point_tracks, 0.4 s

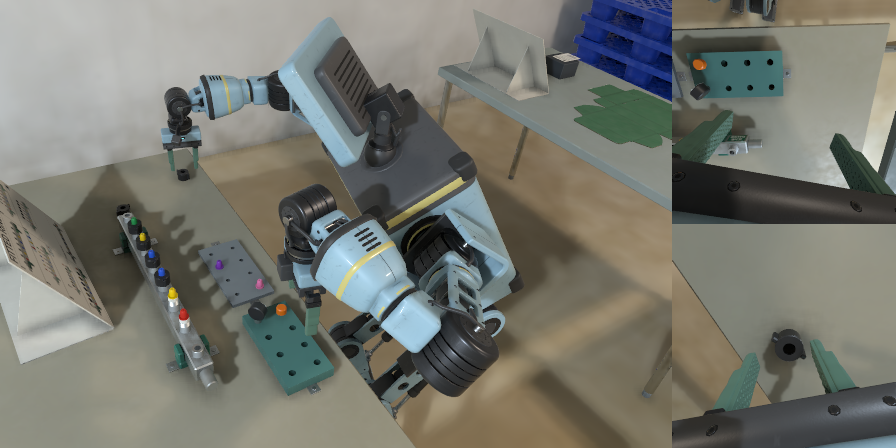R -466 -180 1748, -7 80 60, -95 14 -29, 58. L -60 145 1025, -8 80 60, 29 59 -75, 110. Base. Camera 994, 8 -79 -60
0: (179.7, 129.3, 1.676)
1: (196.2, 162.9, 1.759)
2: (170.2, 165.6, 1.736)
10: (304.4, 252.2, 0.953)
11: (310.9, 329.7, 0.976)
12: (292.9, 279.2, 1.073)
base: (0.000, 0.000, 0.000)

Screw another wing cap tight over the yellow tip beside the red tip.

0: (178.8, 136.9, 1.689)
1: (195.3, 170.0, 1.772)
2: (169.4, 172.6, 1.750)
10: (304.2, 252.3, 0.953)
11: (310.7, 329.9, 0.976)
12: (292.8, 279.4, 1.073)
